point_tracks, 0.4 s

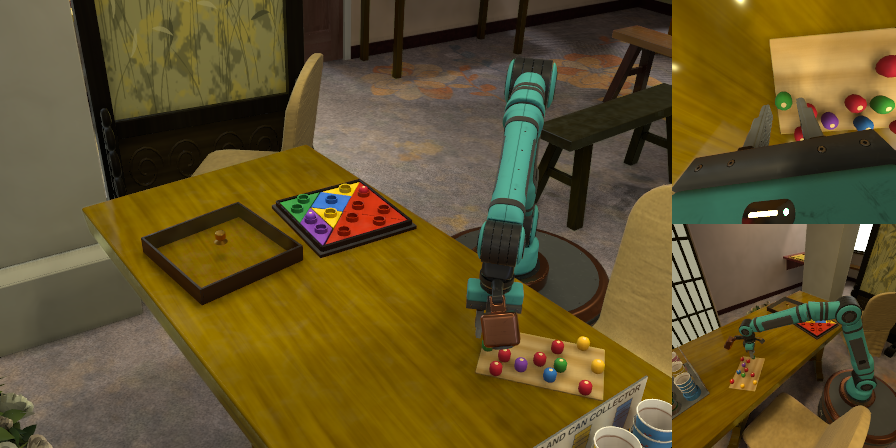R 326 230 1544, 1 86 51, 98 8 -15, 35. Base. Camera 1041, 0 -86 -51
0: (494.7, 285.2, 1.483)
1: (475.6, 329.9, 1.548)
2: (501.9, 332.7, 1.539)
base: (0.000, 0.000, 0.000)

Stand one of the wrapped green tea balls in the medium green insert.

0: (494.0, 291.3, 1.491)
1: (474.6, 335.2, 1.557)
2: (500.7, 338.0, 1.549)
